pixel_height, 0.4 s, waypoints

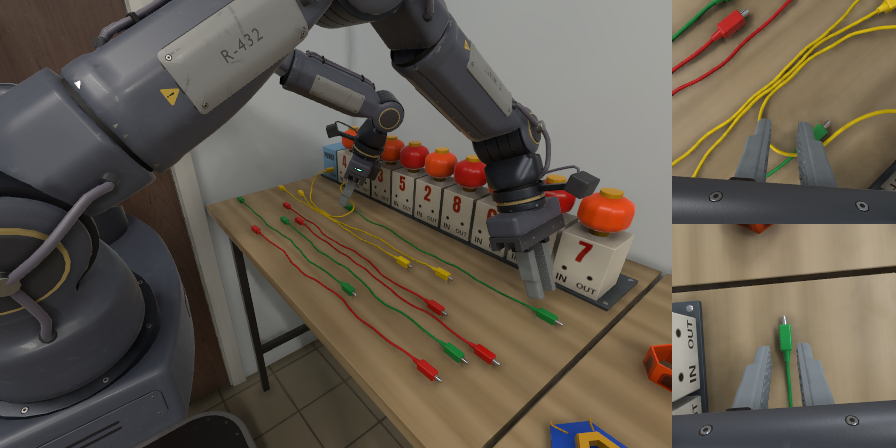R 284 331 412, 24 91 -34, -83 0 -57, 21. L 6 333 777, -39 91 15, 21 -7 98, 21. Base. Camera 379, -2 46 89, 100 5 0

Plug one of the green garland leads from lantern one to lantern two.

R539285048 L343195047494551503500 B500500500
